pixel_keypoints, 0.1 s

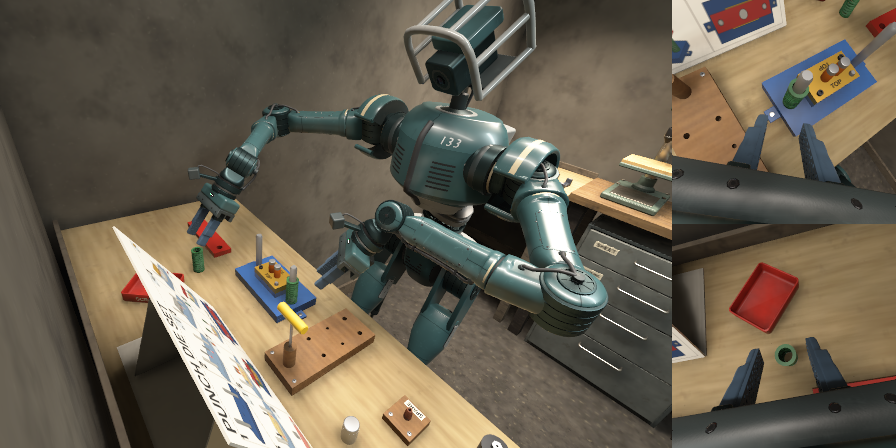R -341 28 854, -53 85 4, -66 -44 61, 48. L -29 114 754, -69 61 40, 6 -51 86, 36. Base. Camera 594, 11 -86 -50

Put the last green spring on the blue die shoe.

R385462499366533500354513501 L540554460499587468496613465
